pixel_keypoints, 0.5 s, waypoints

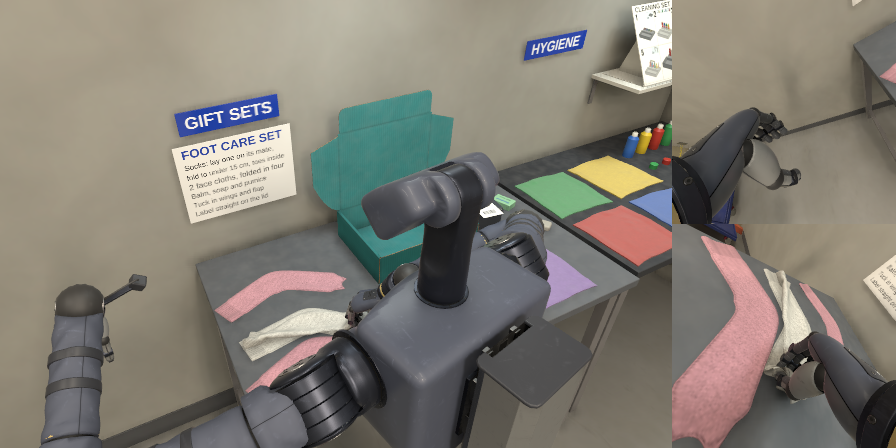R 72 285 1305, -1 81 59, -97 -14 17, 2, tips 16 43 121, 21 60 125, 4 60 124, -12 56 122, -27 59 109. L -472 244 960, 3 81 58, 69 40 -60, 60, tips 15 -10 124, 21 -84 126, 4 -85 125, -13 -85 122, -28 -87 109. Base. Camera 1809, -3 -81 -58

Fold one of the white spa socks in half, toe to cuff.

R521595499524643499519642498t501511496i500490497m500497499r500499500l500499500 L246615501276696499259661502t500500500i500500500m500500500r500500500l500500500 B500500500
